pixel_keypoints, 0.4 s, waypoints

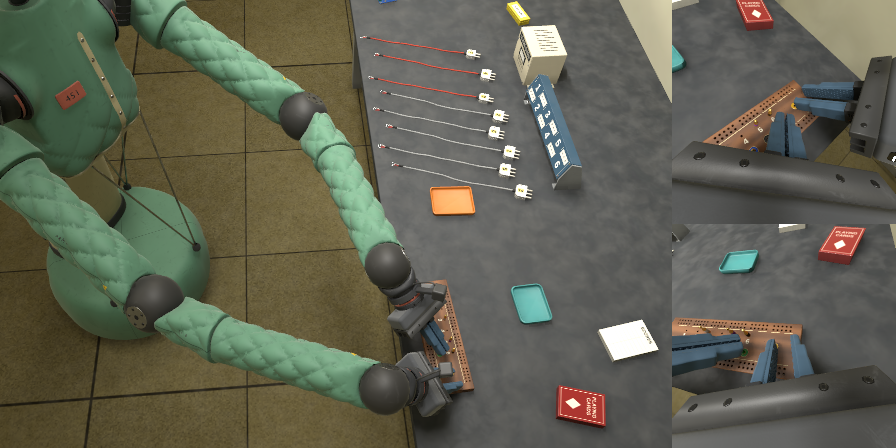R 229 307 1296, 69 9 72, 43 75 -51, 20. L 210 247 1318, 54 80 26, -69 60 -41, 2. Camera 2075, 1 -56 -83

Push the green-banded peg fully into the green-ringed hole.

R578740504609719504618745505 L573614500597692498610672504
